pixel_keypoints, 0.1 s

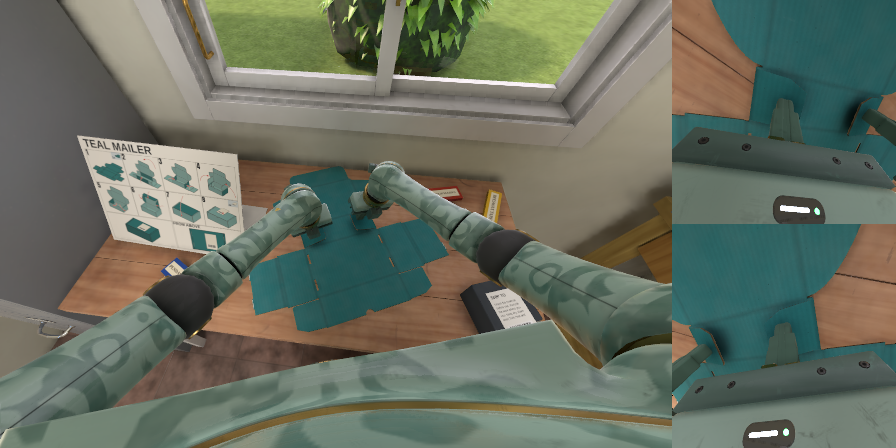R 74 -26 783, -22 37 90, 94 -16 29, 0. L -64 19 753, 6 29 96, 94 -33 4, 0. Base. Head -10 56. Camera 671, 0 -55 -83

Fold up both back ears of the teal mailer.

R536464512517491508526488512 L473492515483508512477512513 B500500500
